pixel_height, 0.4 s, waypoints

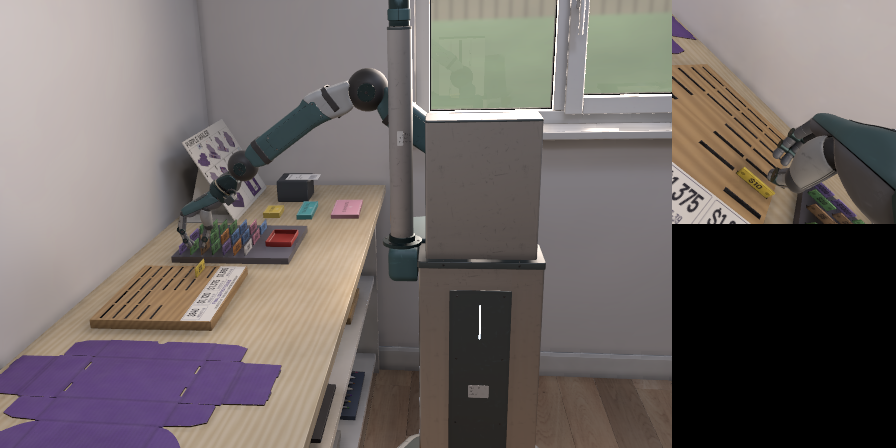R -379 593 1716, -11 99 1, -99 -11 12, 14, tips 15 32 125, 24 61 125, 7 61 125. Base. Camera 698, -1 31 95, 100 4 0

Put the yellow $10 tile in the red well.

R198264042500500500501t500500500i500501500m500500500 B500500500
